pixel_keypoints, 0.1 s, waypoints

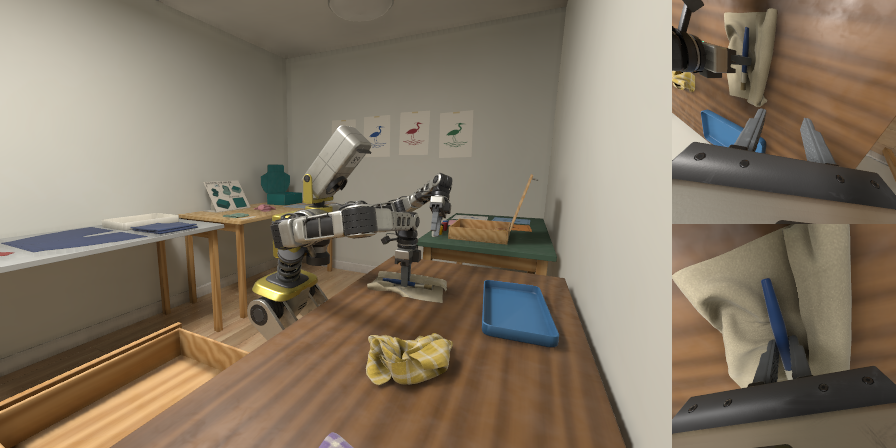R 235 196 1138, -1 99 17, 47 -14 87, 16. L 381 25 1293, -22 93 -28, 41 35 84, 50. Base. Camera 1203, 0 -99 -17

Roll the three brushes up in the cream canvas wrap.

R569533500565588495571582505 L602466500 B499500500
